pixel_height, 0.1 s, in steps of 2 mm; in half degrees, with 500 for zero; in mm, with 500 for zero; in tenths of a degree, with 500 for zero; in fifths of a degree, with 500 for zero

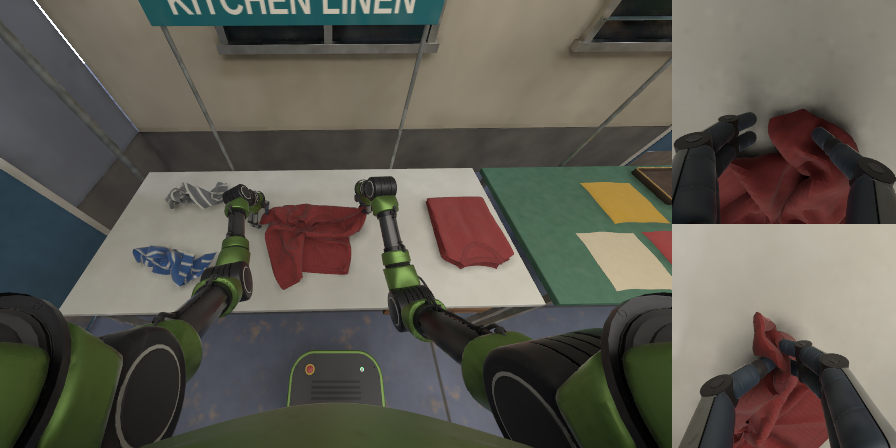R 118 710 573, 10 98 17, 56 9 -82, 0, tips 0 -12 143, 12 3 146, -12 3 145. L -336 822 603, -6 100 2, 35 0 94, 60, tips 0 40 145, 12 -38 147, -12 -38 147. Base. Head 0 55. Camera 1632, 0 82 57, 100 0 0

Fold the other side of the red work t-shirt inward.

R364207461t500527484i500475485m500479488 L262219399500500500499t500500500i500499500m500500500 B500500500 E500499
